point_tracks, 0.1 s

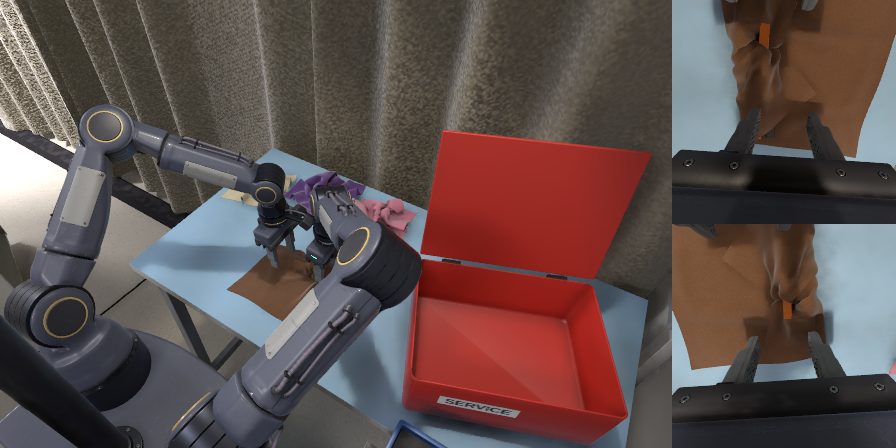R -22 107 1024, -5 67 74, 54 -61 58, 53. L -130 75 1052, 5 72 70, -53 61 -59, 51. Base. Camera 868, 0 -70 -72
0: (327.8, 235.4, 0.934)
1: (317.3, 278.2, 1.002)
2: (334.0, 257.7, 1.045)
10: (274.7, 218.2, 0.969)
11: (273.2, 263.1, 1.032)
12: (290.7, 244.3, 1.073)
base: (0.000, 0.000, 0.000)

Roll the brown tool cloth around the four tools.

0: (328.9, 241.7, 0.935)
1: (318.9, 284.0, 1.003)
2: (334.9, 264.3, 1.044)
10: (275.5, 228.2, 0.964)
11: (273.7, 272.4, 1.027)
12: (290.9, 253.7, 1.068)
